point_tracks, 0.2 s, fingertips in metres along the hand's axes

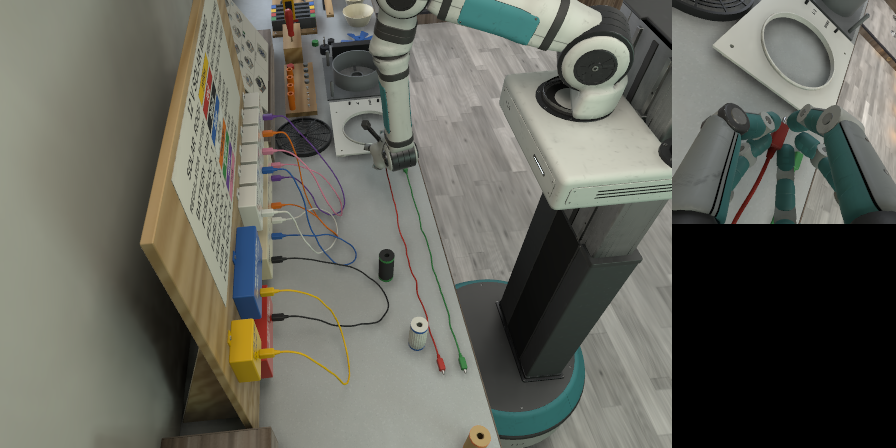R 136 -215 1429, -8 -19 98, 98 17 11, 22, tips 0 -19 146, 18 -6 146, 11 15 147, -10 17 148, -18 -8 148. Base. Camera 1059, -5 -65 -76
0: (389.5, 151.0, 1.311)
1: (374.8, 147.6, 1.426)
2: (388.9, 150.4, 1.431)
3 thumb: (0.000, -0.019, 0.146)
4 index: (0.018, -0.006, 0.146)
5 middle: (0.011, 0.015, 0.147)
6 ring: (-0.010, 0.017, 0.148)
7 little: (-0.018, -0.008, 0.148)
base: (0.000, 0.000, 0.000)

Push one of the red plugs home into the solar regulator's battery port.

0: (386.6, 137.5, 1.297)
1: (372.5, 135.2, 1.412)
2: (385.9, 137.8, 1.416)
4 index: (0.018, -0.006, 0.147)
6 ring: (-0.011, 0.010, 0.146)
7 little: (-0.015, -0.002, 0.145)
